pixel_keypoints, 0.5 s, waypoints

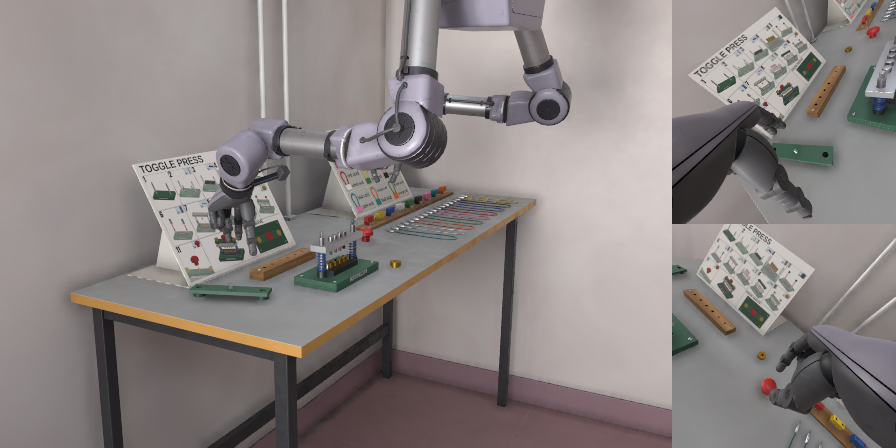R 132 -124 1902, -3 99 10, -97 -5 24, 13, tips 15 27 125, 22 67 126, 5 43 74, -11 40 66, -27 38 59. L -188 38 1433, 8 96 28, 45 22 -87, 96, tips 15 12 123, 26 -105 125, 5 -107 125, -11 -40 66, -27 -38 59. Base. Camera 496, 0 -97 -23

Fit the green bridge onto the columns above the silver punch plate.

R549362500552430500543429499t500500500i500500500m500500500r500500500l500500500 L399440499t500500500i500500500m500500500r500500500l500500500 B501489500
